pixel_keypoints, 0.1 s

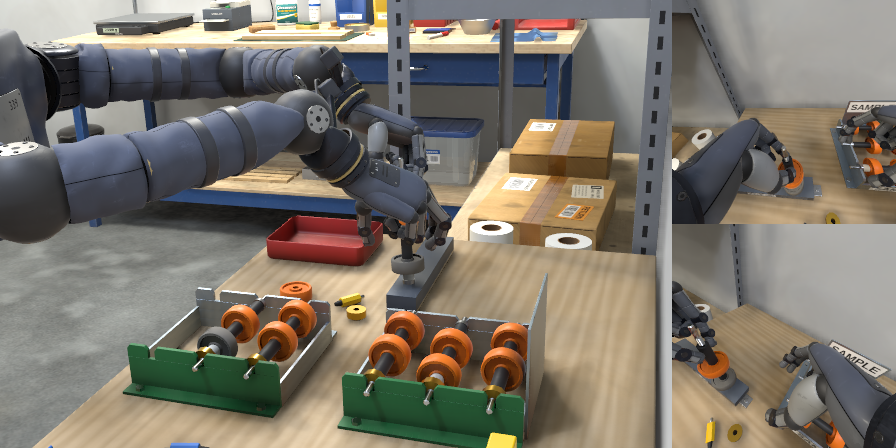R 82 16 1091, 8 73 68, 99 0 -12, 64, tips 14 7 124, 24 86 126, 7 86 125, -10 40 66, -21 39 60. L 95 -52 1208, 9 97 -22, -100 9 -2, 5, tips 15 -31 125, 15 -61 126, 6 -43 75, -10 -40 66, -21 -39 60. Base. Camera 523, -4 -94 -33

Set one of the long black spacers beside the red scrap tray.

R559410500532517500593518500t500500500i500499500m500500500r500500500l500500499 L556325500558445500572443500t500497500i500505500m500500500r500500499l500500500 B500500500
